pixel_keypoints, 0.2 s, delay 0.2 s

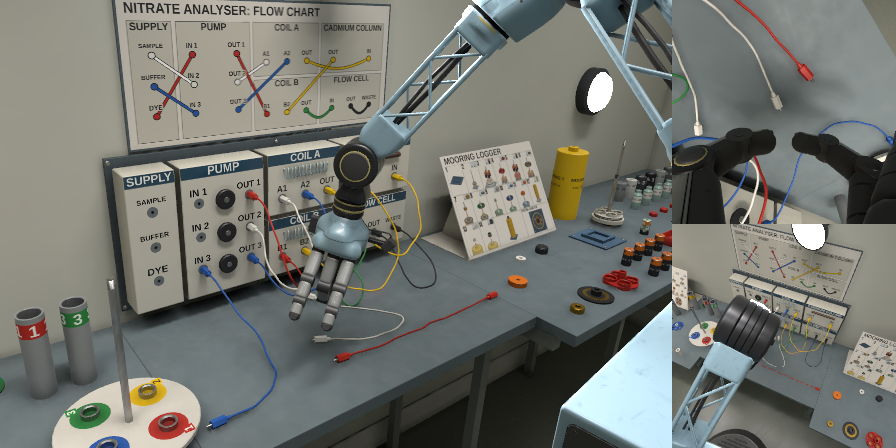R -17 139 1093, -21 90 37, -24 32 -92, 16, tips 0 -21 158, 30 124 157, 0 19 160, -30 125 157. Base. Camera 652, 3 -93 -37

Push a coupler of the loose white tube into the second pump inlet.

R512553543500626535498636541t500500500i500500500m500501500r500500500 B500500500
